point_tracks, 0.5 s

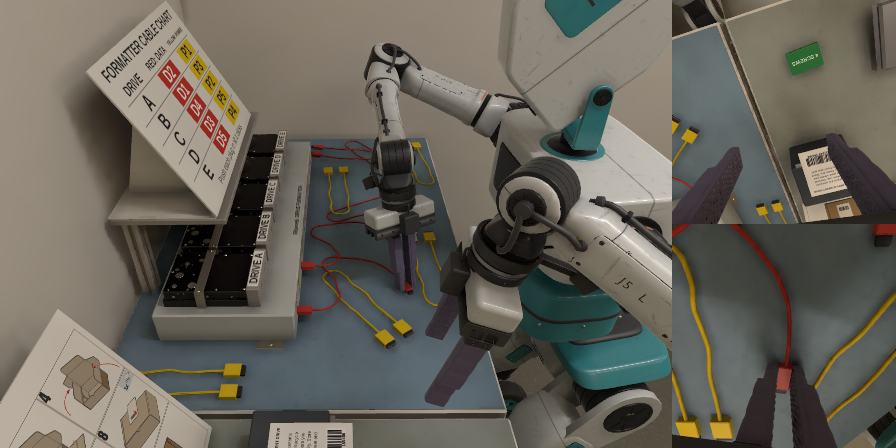R 139 116 1026, 12 91 39, 90 -27 34, 14. L 126 169 633, -24 76 61, -15 59 -79, 90. Base. Camera 722, -1 -80 -60
0: (399.7, 226.3, 0.980)
1: (396.8, 283.4, 1.020)
2: (411.3, 278.2, 1.032)
10: (476.3, 294.3, 0.560)
11: (437.0, 397.7, 0.589)
12: (436.1, 326.0, 0.676)
base: (0.000, 0.000, 0.000)

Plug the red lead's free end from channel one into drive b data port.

0: (398.8, 213.8, 0.965)
1: (398.2, 271.3, 1.007)
2: (407.1, 268.6, 1.013)
